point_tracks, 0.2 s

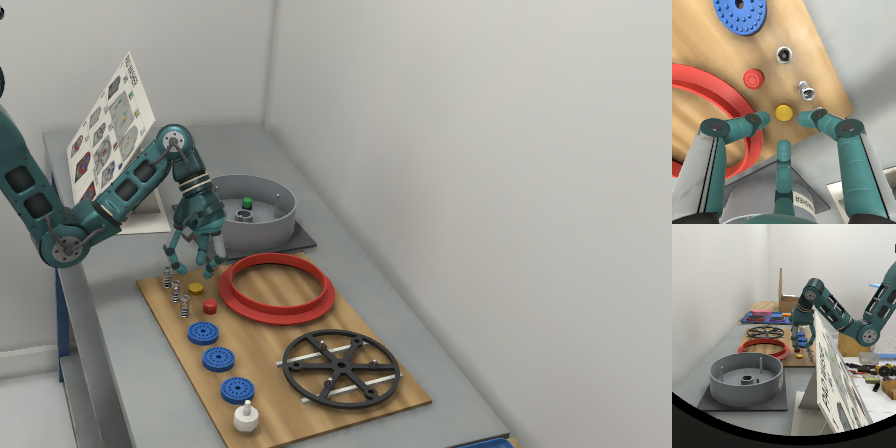R -265 79 1581, -14 87 48, -80 -38 46, 38, tips 0 -27 152, 23 14 152, -23 13 152. Base. Camera 945, 13 -86 -49
0: (199.7, 209.7, 1.523)
1: (207.1, 270.8, 1.567)
2: (185.3, 258.6, 1.594)
3: (0.000, -0.027, 0.152)
4: (0.023, 0.014, 0.152)
5: (-0.023, 0.013, 0.152)
base: (0.000, 0.000, 0.000)

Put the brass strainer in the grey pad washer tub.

0: (198.3, 223.7, 1.538)
1: (205.8, 283.6, 1.583)
2: (184.3, 271.2, 1.609)
3: (0.000, -0.028, 0.152)
